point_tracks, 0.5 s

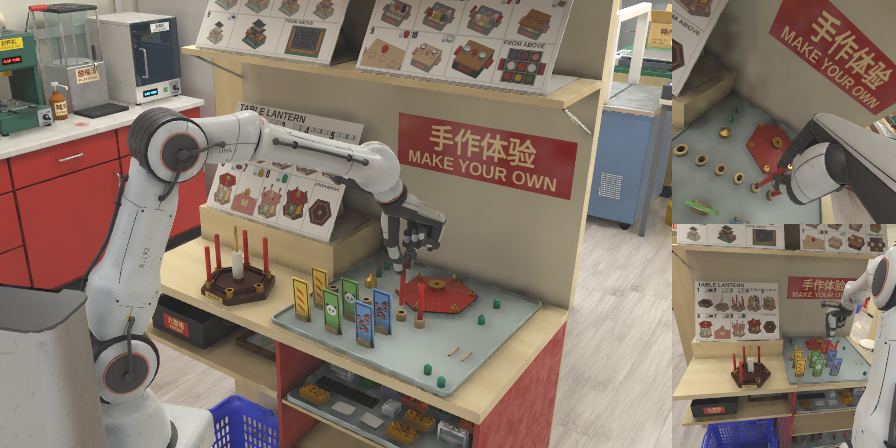R 147 84 1542, -1 92 40, 68 -28 67, 0, tips 21 53 176, 23 81 178, 9 62 93, -14 58 82, -31 58 74. Base. Camera 831, 0 -92 -39
0: (405.5, 210.7, 1.495)
1: (400.1, 263.6, 1.536)
2: (405.9, 260.6, 1.549)
3: (0.021, 0.053, 0.176)
4: (0.023, 0.081, 0.178)
5: (0.009, 0.062, 0.093)
6: (-0.014, 0.058, 0.082)
7: (-0.031, 0.058, 0.074)
base: (0.000, 0.000, 0.000)

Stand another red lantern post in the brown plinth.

0: (402.7, 207.7, 1.497)
1: (397.3, 260.7, 1.538)
2: (403.1, 257.8, 1.551)
3: (0.023, 0.062, 0.174)
4: (0.024, 0.072, 0.175)
5: (0.009, 0.063, 0.090)
6: (-0.014, 0.060, 0.079)
7: (-0.031, 0.059, 0.073)
